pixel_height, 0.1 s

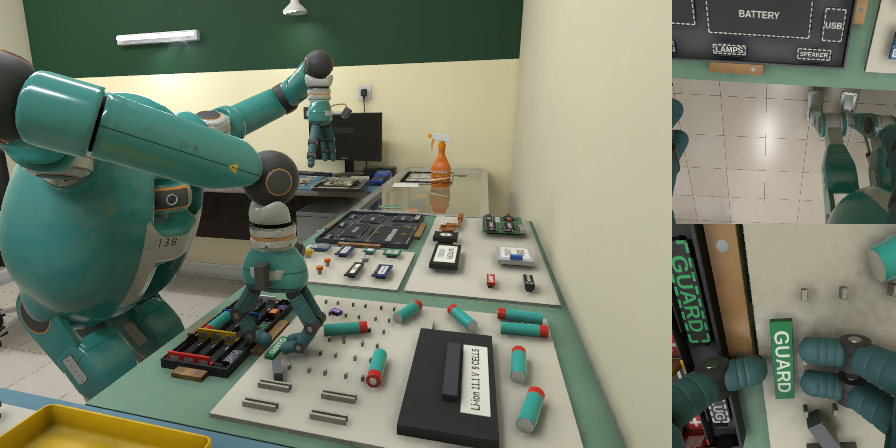R -85 318 590, 0 100 -1, 95 0 -30, 19, tips 0 -19 130, 12 17 130, -12 17 130. L -42 123 1237, 0 100 0, -29 0 -96, 126, tips 0 75 145, 12 -74 147, -12 -74 147. Base. Camera 327, 0 24 97, 100 2 0

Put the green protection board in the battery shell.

R277347009500500500496t500505500i500497500m500497500 L320158203
